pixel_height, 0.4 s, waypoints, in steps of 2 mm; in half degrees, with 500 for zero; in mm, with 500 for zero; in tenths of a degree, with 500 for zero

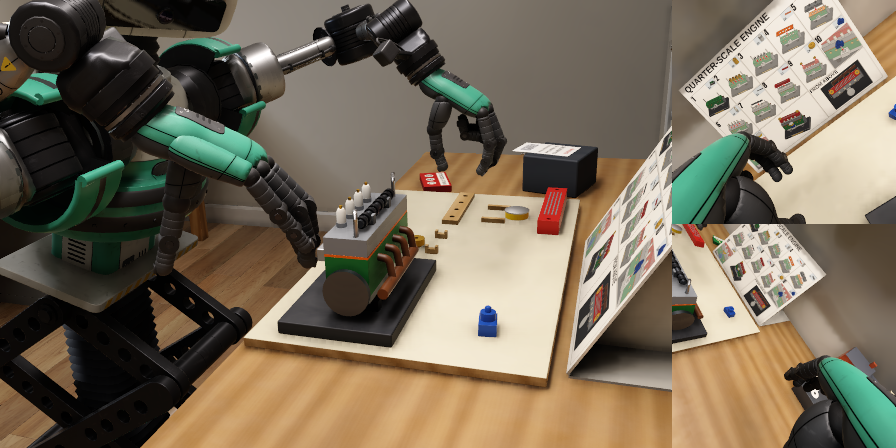R -99 229 583, 1 100 0, 99 -1 16, 96, tips 15 -12 123, 21 106 124, 4 106 125, -13 107 122, -28 104 102. L 168 289 1043, -1 100 0, -93 -1 36, 43, tips 15 -18 124, 24 -75 126, 6 -76 125, -10 -40 66, -21 -39 60. Base. Camera 1256, -2 34 94, 100 6 0

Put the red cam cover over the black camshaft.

R233252514t500500500 L513177457500500500499t500500500i500501500m500500500r500500500l500500500
